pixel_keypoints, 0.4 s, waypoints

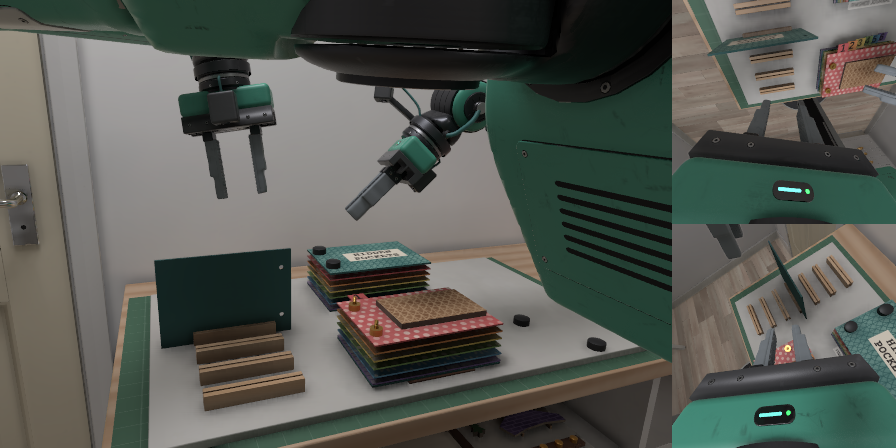R 29 -21 681, -71 70 5, -5 -12 99, 24. L -122 -48 616, 14 98 10, 99 -14 2, 40. Base. Camera 1211, 2 -97 -26

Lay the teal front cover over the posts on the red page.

R567380597507440564497434556 L397329533424465519386466559 B500500500
